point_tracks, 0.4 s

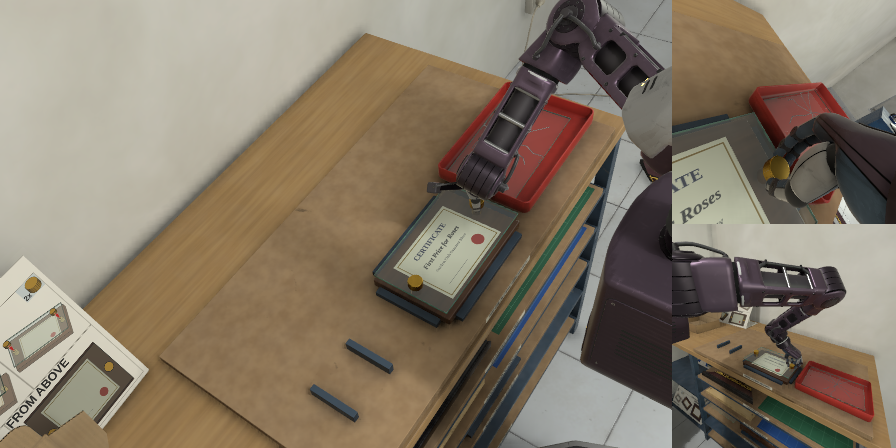R 263 -44 1308, 14 62 77, 21 -78 59, 19, tips 12 23 104, 19 55 105, 5 55 104, -8 34 53, -18 33 47. Base. Camera 1089, -15 -62 -77
0: (477.0, 154.2, 1.216)
1: (475.3, 207.4, 1.296)
2: (477.2, 191.4, 1.319)
3: (0.012, 0.023, 0.104)
4: (0.019, 0.055, 0.105)
5: (0.005, 0.055, 0.104)
6: (-0.008, 0.034, 0.053)
7: (-0.018, 0.033, 0.047)
base: (0.000, 0.000, 0.000)

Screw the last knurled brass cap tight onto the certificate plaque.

0: (476.4, 153.7, 1.216)
1: (470.4, 201.6, 1.306)
2: (481.2, 196.1, 1.311)
3: (0.016, 0.044, 0.097)
4: (0.018, 0.043, 0.102)
5: (0.005, 0.047, 0.101)
6: (-0.008, 0.034, 0.050)
7: (-0.018, 0.033, 0.045)
base: (0.000, 0.000, -0.001)
